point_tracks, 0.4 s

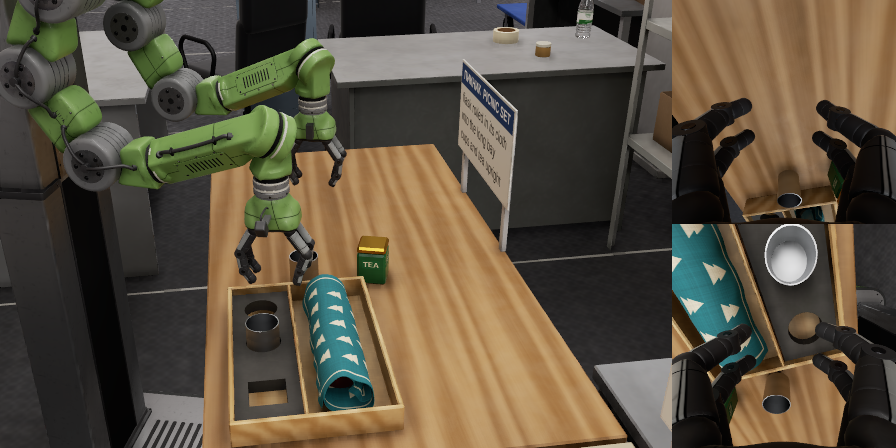R -103 83 1361, 2 89 45, -99 -4 12, 62, tips 19 -39 146, 18 39 147, -18 39 146, -18 -39 147. L -45 -103 1708, 2 89 46, 99 5 -15, 63, tips 18 39 147, 18 -40 147, -18 -40 147, -18 40 147. Base. Camera 806, -2 -89 -45
0: (271.7, 208.2, 1.307)
1: (298.8, 272.1, 1.356)
2: (252.1, 269.6, 1.366)
3: (0.019, -0.039, 0.146)
4: (0.018, 0.039, 0.147)
5: (-0.018, 0.039, 0.146)
6: (-0.018, -0.039, 0.147)
10: (312.4, 122.9, 1.653)
11: (333.1, 176.2, 1.702)
12: (295.4, 174.5, 1.714)
13: (0.018, 0.039, 0.147)
14: (0.018, -0.040, 0.147)
15: (-0.018, -0.040, 0.147)
16: (-0.018, 0.040, 0.147)
base: (0.000, 0.000, 0.000)

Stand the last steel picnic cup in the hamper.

0: (288.9, 186.4, 1.386)
1: (314.1, 247.3, 1.436)
2: (269.5, 245.1, 1.446)
4: (0.018, 0.040, 0.147)
5: (-0.018, 0.040, 0.146)
6: (-0.018, -0.040, 0.147)
10: (312.5, 122.9, 1.653)
11: (333.1, 176.2, 1.702)
12: (295.5, 174.5, 1.714)
13: (0.018, 0.040, 0.147)
14: (0.018, -0.040, 0.146)
15: (-0.018, -0.039, 0.147)
